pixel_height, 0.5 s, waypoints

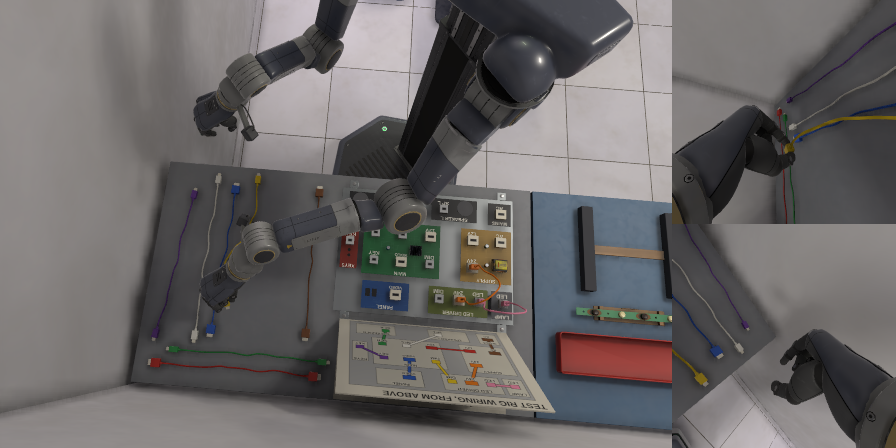R -269 1038 489, 2 99 13, -97 5 -24, 16, tips 14 25 125, 16 69 126, 6 43 74, -10 40 66, -22 39 60. L -255 1111 91, 2 91 -41, 97 8 24, 3, tips 15 -32 124, 16 -57 126, 6 -44 65, -10 -42 58, -21 -41 53. Base. Camera 1206, 1 97 24, 100 -1 0

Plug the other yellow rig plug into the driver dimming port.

R241157116532522506501t500500500i500500500m500500500r500500500l501500500 L216291111533477509497t501493498i501507498m500500500r500500500l501501500 B500500500
